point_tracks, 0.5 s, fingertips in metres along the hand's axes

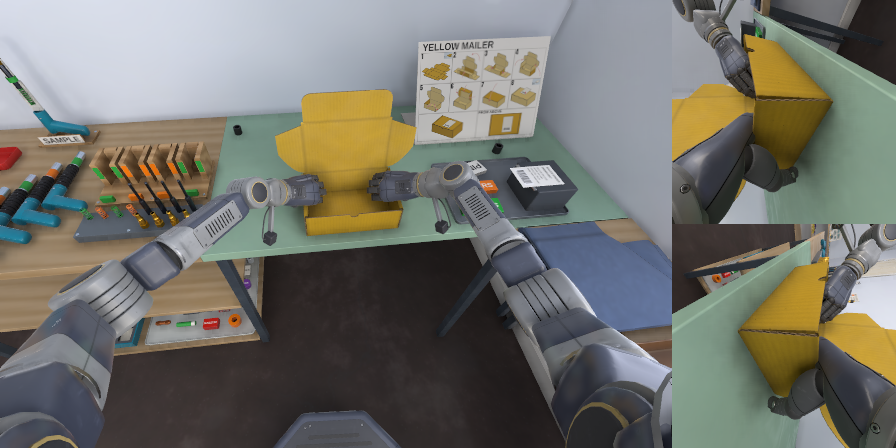R 144 -87 859, -5 -9 99, -100 8 -5, 50, tips 15 14 125, 21 79 125, 4 79 125, -13 79 122, -27 82 110. L -84 -71 845, -8 -5 100, -99 11 -7, 34, tips 15 -22 125, 21 -71 126, 4 -71 125, -13 -72 122, -27 -74 109. Base. Camera 1400, 0 -62 -78
0: (397.0, 191.7, 0.740)
1: (398.3, 191.3, 0.861)
2: (373.7, 193.1, 0.857)
3 thumb: (0.015, 0.014, 0.125)
4 index: (0.021, 0.079, 0.125)
5 middle: (0.004, 0.079, 0.125)
6 ring: (-0.013, 0.079, 0.122)
7 little: (-0.027, 0.082, 0.110)
10: (303.8, 195.8, 0.726)
11: (295.1, 198.5, 0.843)
12: (314.5, 196.5, 0.847)
13 thumb: (0.015, -0.022, 0.125)
14 index: (0.021, -0.071, 0.126)
15 middle: (0.004, -0.071, 0.125)
16 ring: (-0.013, -0.072, 0.122)
17 little: (-0.027, -0.074, 0.109)
base: (0.000, 0.000, 0.000)

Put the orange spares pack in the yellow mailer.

0: (404.7, 172.2, 0.681)
1: (404.5, 174.3, 0.802)
2: (378.3, 176.2, 0.799)
6 ring: (-0.013, 0.080, 0.122)
10: (300.2, 175.7, 0.662)
11: (291.2, 181.3, 0.780)
12: (312.1, 179.3, 0.784)
15 middle: (0.004, -0.070, 0.125)
16 ring: (-0.013, -0.071, 0.122)
